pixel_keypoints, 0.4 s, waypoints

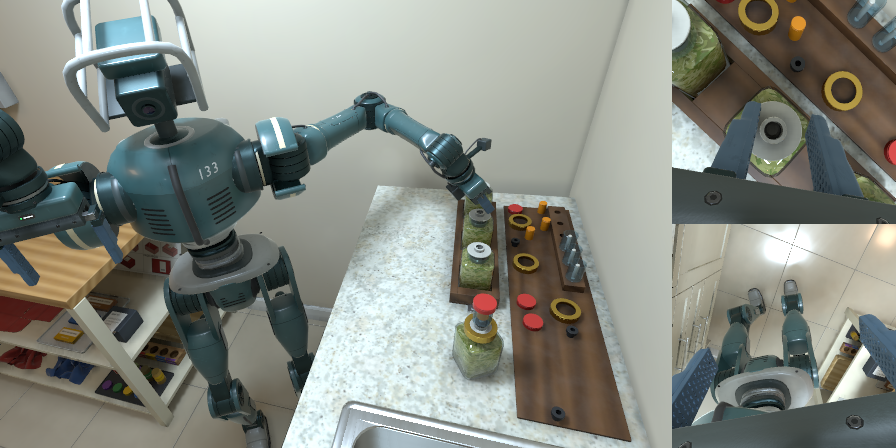R -393 61 589, 11 78 61, -95 26 -16, 110. L 365 -51 973, 63 51 59, 27 57 -78, 36. Base. Camera 761, -11 -78 -61

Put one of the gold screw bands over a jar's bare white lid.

R192461500 L676467388707534374683496412 B500500500
